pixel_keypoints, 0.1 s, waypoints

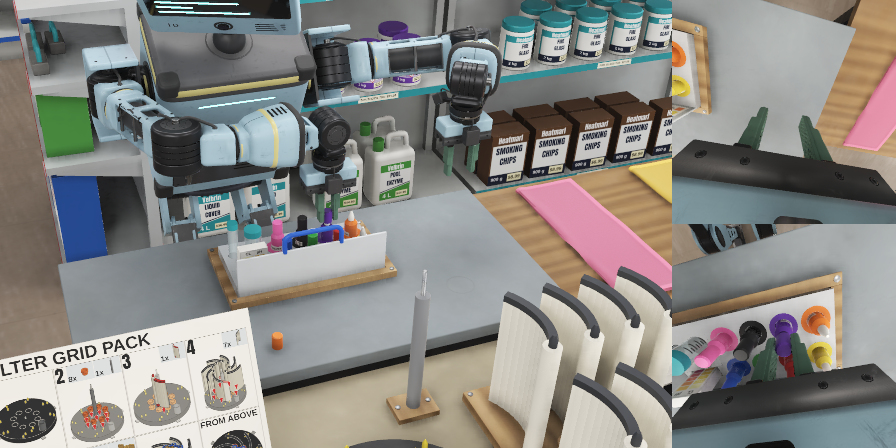R -18 -20 1934, -2 83 55, 94 -18 30, 20. L 268 -123 1961, -2 83 55, 94 -18 30, 45. Base. Camera 1142, 2 -83 -55

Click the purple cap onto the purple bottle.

R491422506484496506497493504 L627341500634411500608418500 B500500500
